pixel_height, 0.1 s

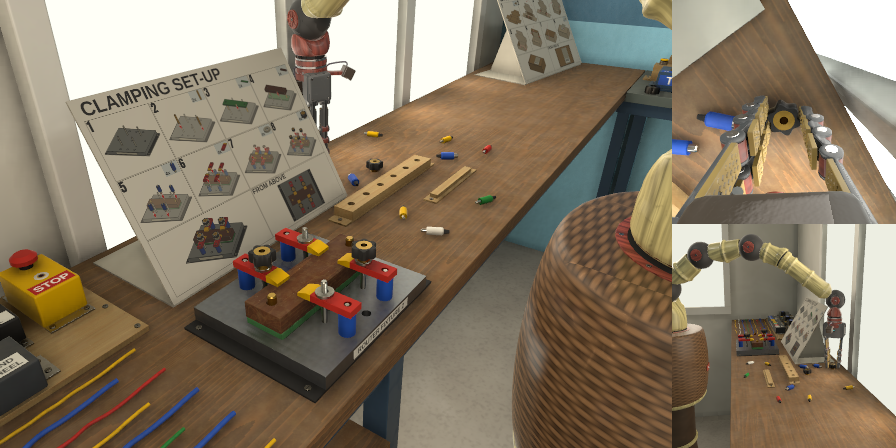R -51 430 1097, 0 100 0, -41 0 91, 31. Base. Camera 460, 0 49 87, 100 1 0

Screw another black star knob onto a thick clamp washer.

R313144047500500500490 B500500500
